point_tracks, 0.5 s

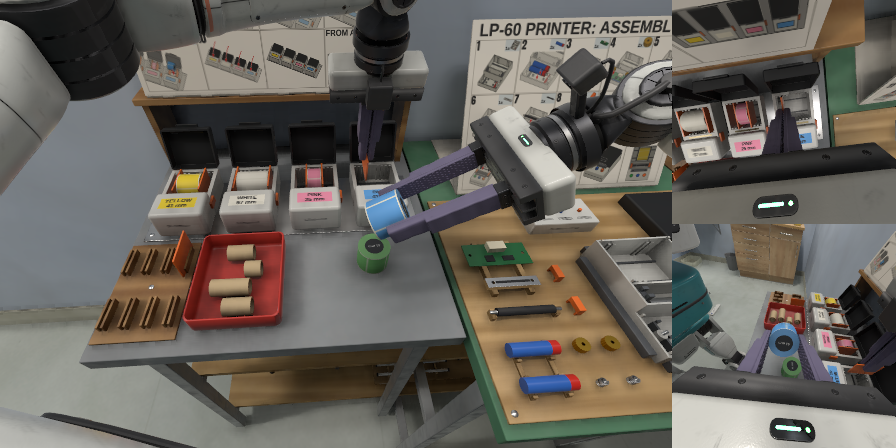R 72 -14 379, -86 38 34, -7 -75 66, 50. L 53 -129 548, -1 51 86, 100 -5 4, 2. Base. Head 12 49. Camera 426, 0 -66 -75
0: (495.4, 169.0, 0.339)
1: (399.7, 233.7, 0.356)
2: (388.5, 192.3, 0.402)
10: (373.0, 90.0, 0.445)
11: (371.3, 149.6, 0.548)
12: (359.1, 150.1, 0.548)
base: (0.000, 0.000, 0.000)
head: (0.213, 0.848)

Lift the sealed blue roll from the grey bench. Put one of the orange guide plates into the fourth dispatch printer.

0: (495.3, 168.9, 0.339)
1: (398.8, 230.6, 0.359)
2: (389.1, 194.7, 0.399)
10: (371.4, 95.6, 0.460)
11: (369.7, 155.9, 0.559)
12: (358.7, 156.3, 0.558)
